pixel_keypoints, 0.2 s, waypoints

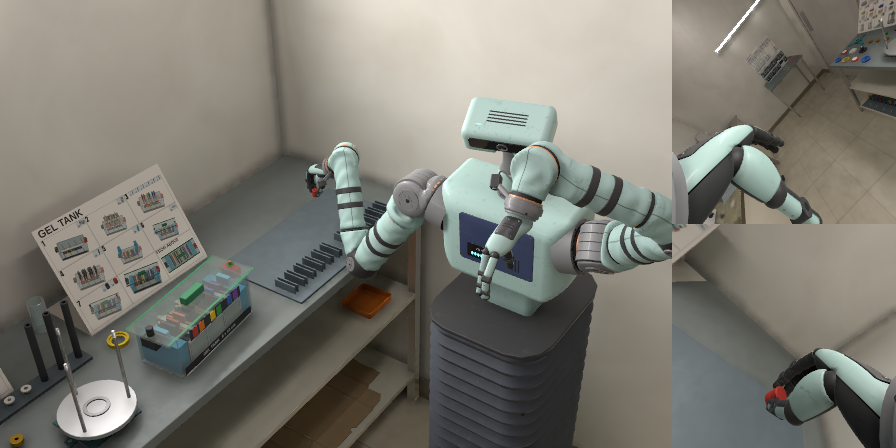R -60 -97 2408, -8 74 67, -63 -56 54, 11, tips 13 27 104, 18 51 105, 4 50 105. L 276 92 1416, 4 84 54, 62 -44 65, 81, tips 13 10 103, 18 -89 104, 3 -90 105. Base. Camera 2203, -4 -84 -54

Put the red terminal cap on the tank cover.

R467407486467458487462453485t501512497i500493497m499495498 L663490500 B500500500
